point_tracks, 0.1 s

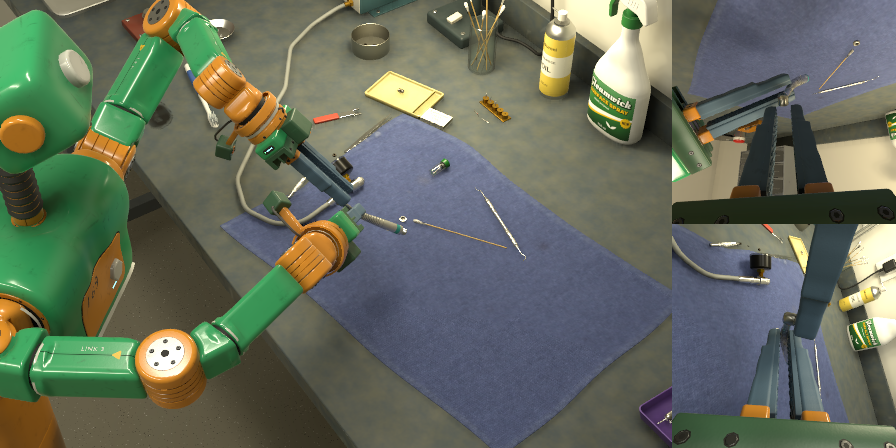R 24 -12 1567, 28 -27 92, 70 -60 -39, 8. L 8 -45 1545, 70 61 36, 16 -64 75, 13. Camera 1215, -4 -71 -70
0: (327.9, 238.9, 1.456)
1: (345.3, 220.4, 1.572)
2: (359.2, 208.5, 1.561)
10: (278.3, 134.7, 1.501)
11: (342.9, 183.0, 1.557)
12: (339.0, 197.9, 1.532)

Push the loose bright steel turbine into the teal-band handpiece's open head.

0: (327.8, 238.9, 1.456)
1: (347.0, 218.8, 1.571)
2: (357.3, 210.0, 1.563)
10: (270.6, 131.2, 1.499)
11: (335.6, 179.7, 1.556)
12: (331.6, 194.5, 1.530)
